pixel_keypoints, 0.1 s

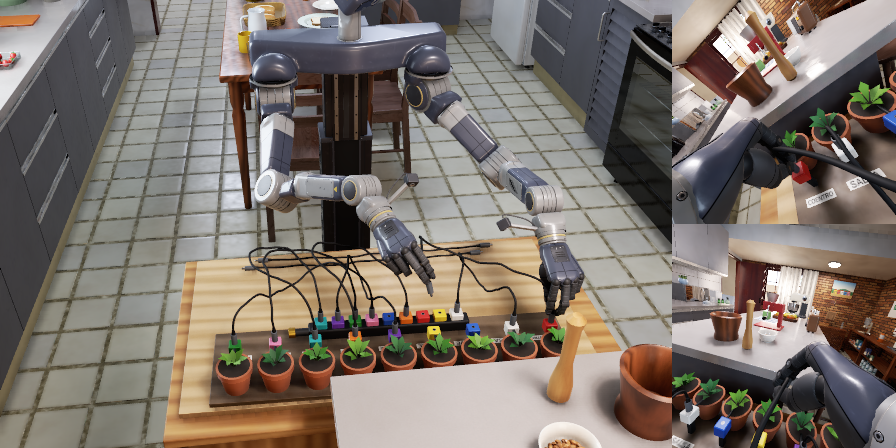R 186 105 1399, 56 81 16, 3 17 -99, 0, tips 15 39 124, 23 49 125, 7 56 126, -10 42 58, -22 41 52. L 467 181 1474, 3 93 35, -14 -35 93, 0, tips 16 -40 124, 24 -49 125, 6 -56 126, -10 -42 57, -22 -42 52. Base. Camera 1125, -2 -83 -56

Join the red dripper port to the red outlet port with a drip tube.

R563495509588566512590570513t500508497i500499499m499496498r500500500l500500500 L719545500711616502717626496t499506500i501489501m500496499r500502508l501503507 B500500500
